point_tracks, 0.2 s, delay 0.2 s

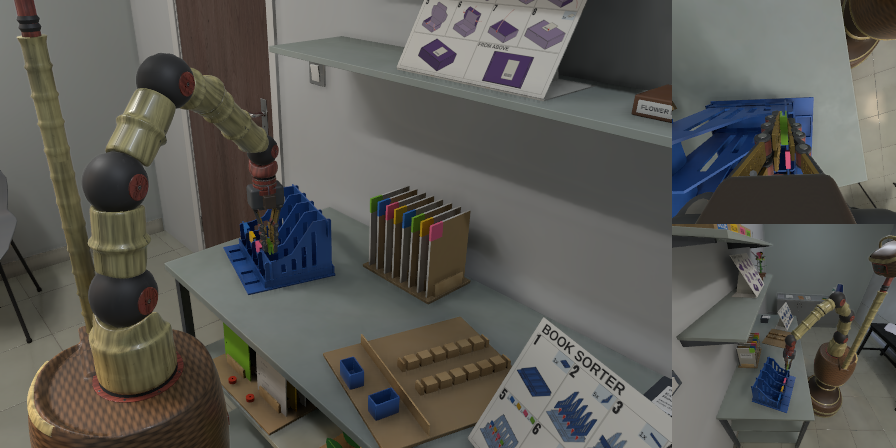R -187 56 1667, 2 90 44, -92 18 -34, 9. Base. Camera 917, -1 -90 -44
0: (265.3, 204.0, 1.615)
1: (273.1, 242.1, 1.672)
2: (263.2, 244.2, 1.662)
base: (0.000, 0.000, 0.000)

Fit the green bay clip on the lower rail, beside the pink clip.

0: (261.2, 205.0, 1.641)
1: (267.3, 242.8, 1.697)
2: (260.5, 244.1, 1.690)
